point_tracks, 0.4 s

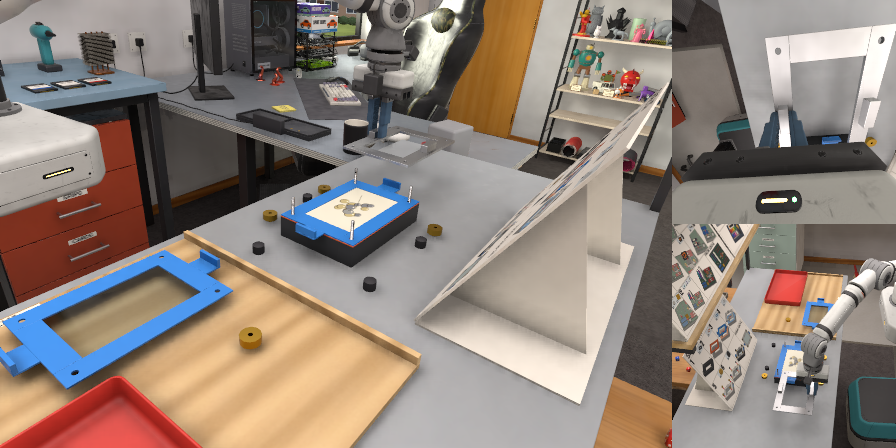R 84 -190 921, -6 88 47, 80 33 -51, 13. Base. Camera 369, 6 -88 -47
0: (383.0, 67.8, 0.864)
1: (369.5, 127.6, 0.929)
2: (383.4, 131.3, 0.913)
base: (0.000, 0.000, 0.000)

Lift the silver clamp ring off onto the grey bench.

0: (384.9, 92.3, 0.910)
1: (373.6, 148.0, 0.974)
2: (384.4, 151.0, 0.961)
